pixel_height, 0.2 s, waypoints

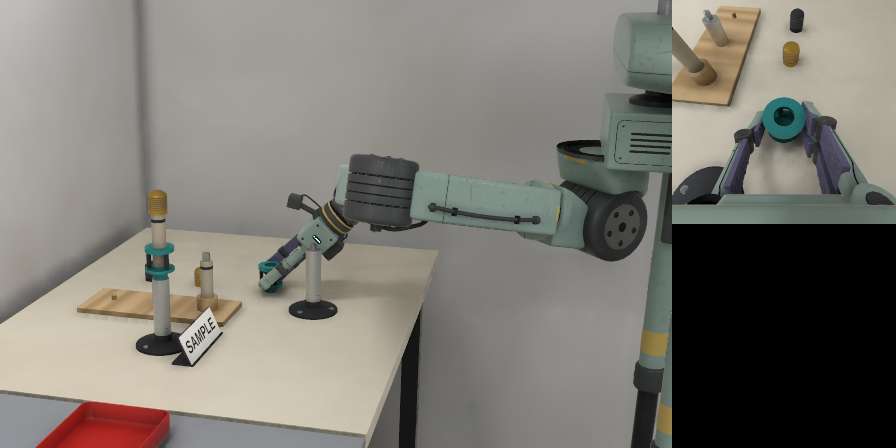R -108 553 1594, -72 69 9, 12 0 99, 43. Base. Camera 584, 0 28 96, 100 -1 0

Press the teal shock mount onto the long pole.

R271274031500500500487 B500500500
